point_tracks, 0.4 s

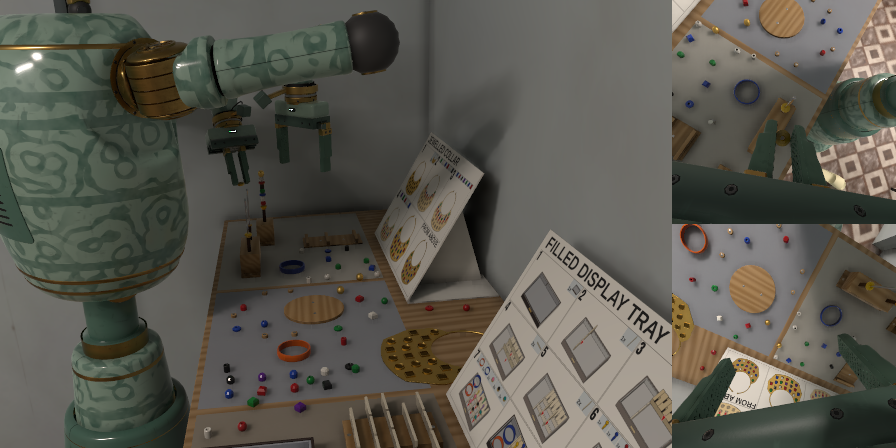R -64 -126 1321, 4 95 32, -71 -20 67, 110. L -219 -103 1505, 24 96 -16, -90 16 -39, 16. Base. Camera 591, -4 -95 -32
0: (300.0, 100.1, 1.282)
1: (326.1, 164.8, 1.277)
2: (282.0, 155.9, 1.365)
10: (228.4, 128.8, 1.523)
11: (231.9, 178.9, 1.497)
12: (247.1, 176.8, 1.512)
base: (0.000, 0.000, 0.000)

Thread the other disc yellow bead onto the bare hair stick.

0: (300.1, 100.1, 1.282)
1: (326.1, 164.8, 1.277)
2: (282.0, 155.9, 1.365)
10: (232.1, 127.9, 1.572)
11: (236.2, 176.4, 1.547)
12: (249.6, 174.6, 1.560)
